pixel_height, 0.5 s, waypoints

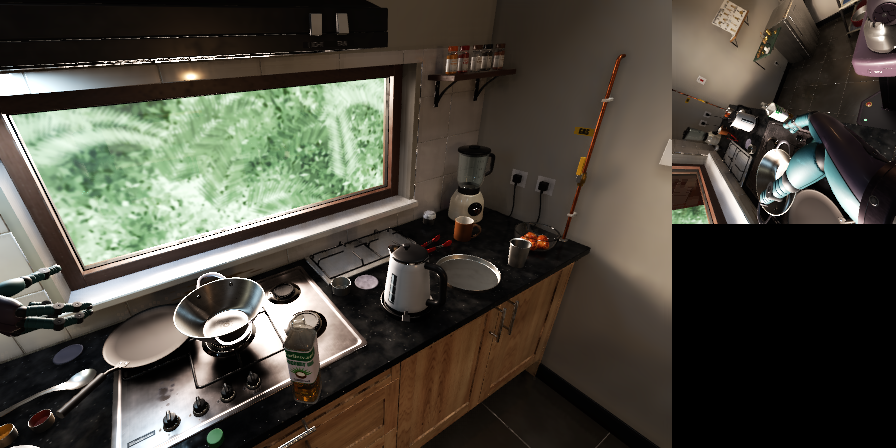R -525 364 490, 48 27 84, 73 41 -55, 96, tips 15 -12 123, 23 105 124, 6 106 125, -10 40 71, -21 38 71. Base. Camera 790, -2 46 89, 100 5 0

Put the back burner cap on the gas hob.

R067291420496492498495t500506501i500494501m500494500r500501495l500501489 B500500500
